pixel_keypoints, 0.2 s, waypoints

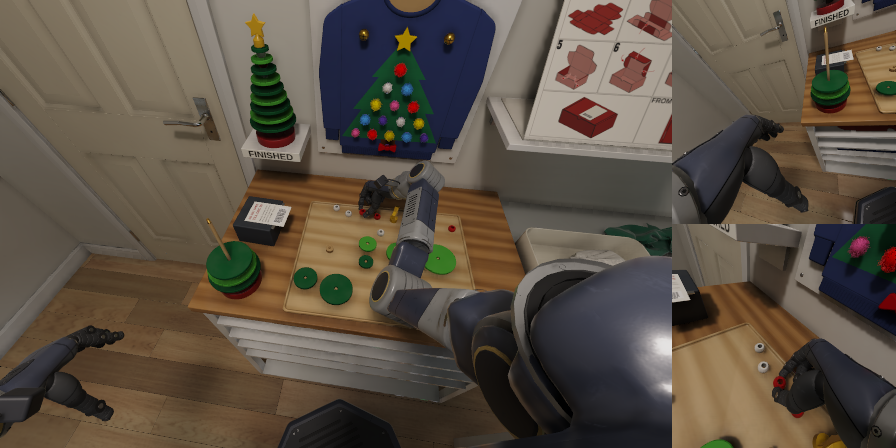R 86 -43 844, -36 71 61, -38 -71 60, 7, tips 15 32 124, 16 63 125, 7 43 70, -9 40 61, -21 39 56. L -364 237 438, 24 55 80, 37 71 -60, 96, tips 15 12 123, 21 -106 124, 4 -106 125, -13 -107 122, -28 -104 102. Base. Head -22 50. Camera 655, 0 -64 -77

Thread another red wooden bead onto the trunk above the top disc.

R542415451526469458523464452t501507498i501494498m500500498r499500498l500500499 L187704499269779500278667500 B500500500
